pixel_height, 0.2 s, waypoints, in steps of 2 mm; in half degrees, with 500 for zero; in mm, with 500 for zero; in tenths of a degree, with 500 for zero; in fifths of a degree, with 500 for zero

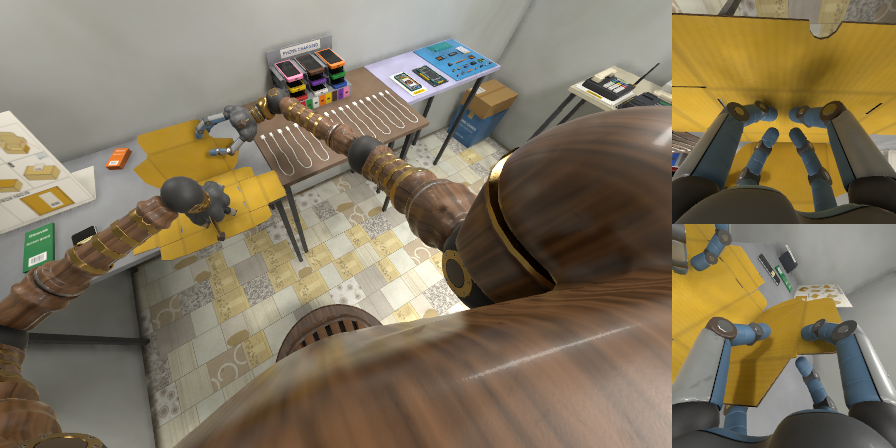R -445 554 633, -85 25 -46, -51 -19 84, 60, tips 0 -40 179, 41 6 179, 0 40 179, -44 -16 179. L -411 648 426, -25 86 45, -32 37 -87, 28, tips 0 23 178, 25 -1 179, 0 -25 179, -25 0 179. Base. Head -26 61. Camera 1496, 0 87 49, 100 0 0

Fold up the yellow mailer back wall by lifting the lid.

R211145462496502496499t500499500i497505499m500499499r502485496 L217208418500500500521t500520507i521502507m500500500r500500500 B500500500
